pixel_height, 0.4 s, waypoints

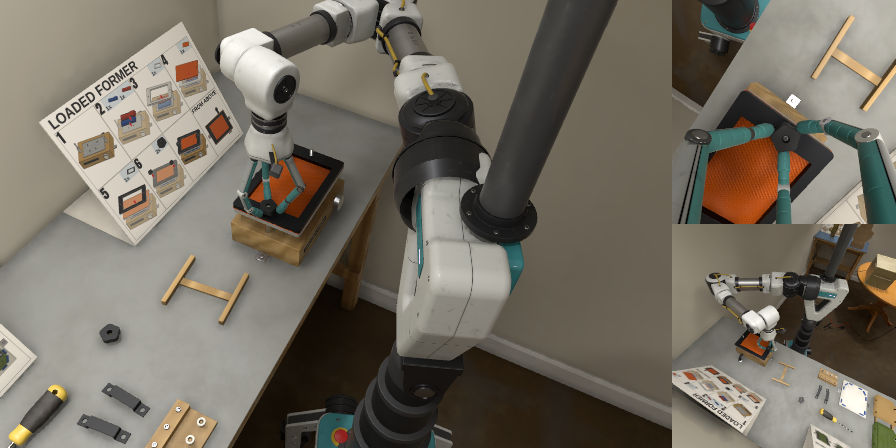R -61 797 732, 0 100 0, -95 0 30, 31, tips 0 -20 199, 22 11 199, -18 10 199. Base. Camera 930, 7 75 66, 100 -9 0

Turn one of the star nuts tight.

R267205133500626500485t500513496i483492495m515491495 B500500500
